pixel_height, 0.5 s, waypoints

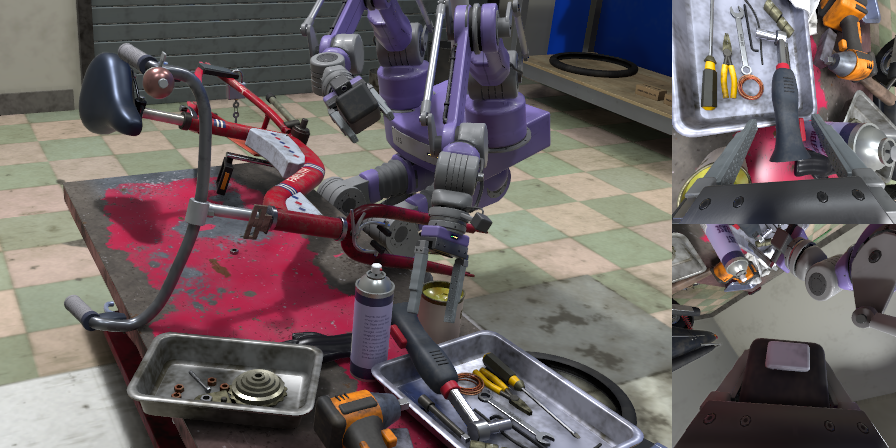R 84 439 1425, 32 12 -94, 82 -54 21, 62. L 200 701 1246, -14 84 -52, -77 -43 -48, 80. Camera 815, 2 40 91, 100 -6 0

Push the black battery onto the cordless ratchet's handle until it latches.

R370124376500500500490 L428325096500500501494
